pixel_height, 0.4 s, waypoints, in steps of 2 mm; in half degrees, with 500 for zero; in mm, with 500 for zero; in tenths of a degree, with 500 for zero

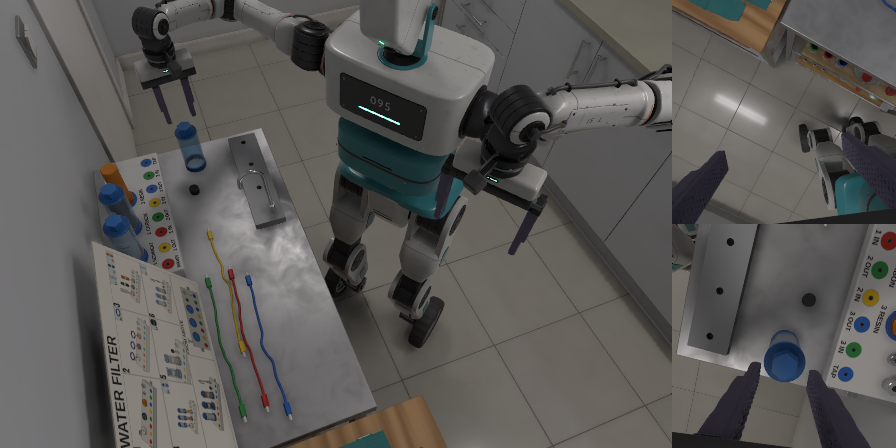R -399 919 1008, 1 100 0, -89 0 -45, 52. L 243 734 520, 0 100 0, -84 0 55, 128. Base. Camera 1962, 0 81 58, 100 0 0

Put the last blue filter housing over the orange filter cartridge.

R183127497500498501500 L476227614 B500500500
